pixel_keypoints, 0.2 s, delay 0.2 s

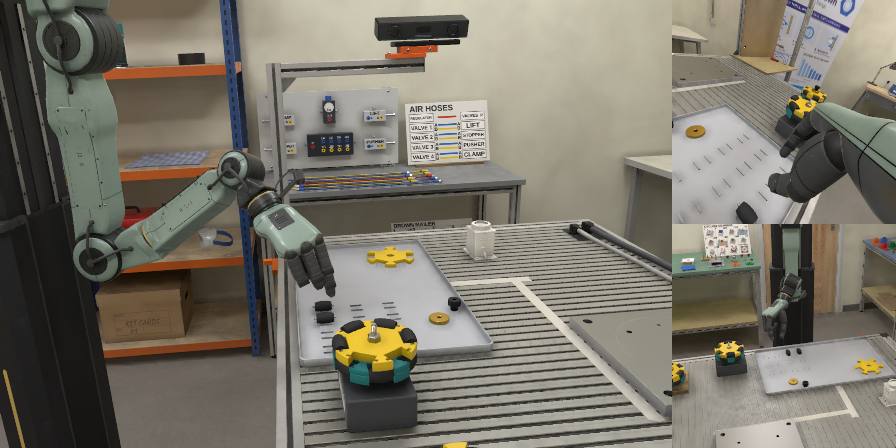R -24 110 1009, 37 88 31, 43 14 -89, 16, tips 20 31 149, 20 81 151, 8 52 89, -14 48 79. Base. Camera 517, -4 -95 -30

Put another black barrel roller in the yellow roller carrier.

R463526561485603556487612561t500499500i500500500m500500500r500501500 B500500500
